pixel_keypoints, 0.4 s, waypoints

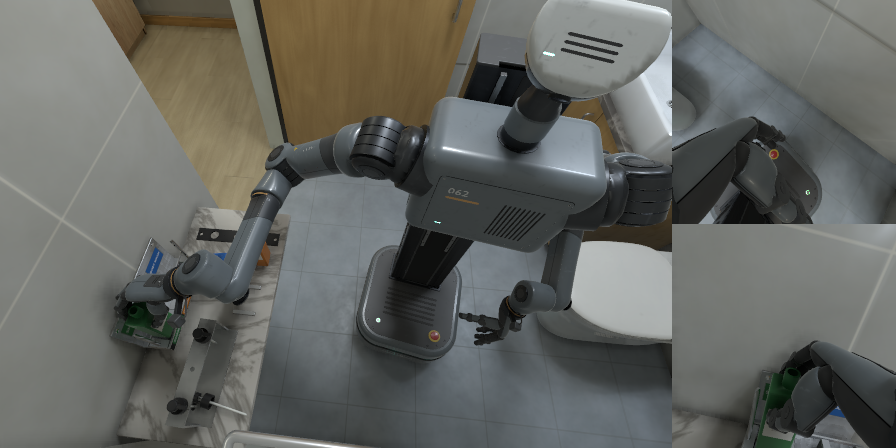R -417 201 724, -37 72 58, -91 -39 -10, 42, tips 17 17 124, 26 74 124, 6 76 125, -15 78 121. L 405 311 1006, -75 22 62, -55 -72 -42, 96, tips 17 13 122, 29 -106 123, 6 -107 125, -18 -107 121. Base. Camera 1700, -2 -48 -87

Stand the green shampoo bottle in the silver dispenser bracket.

R312591527320646523300634525t502522495i499490498m500494499r500497499 L676651500 B500500500
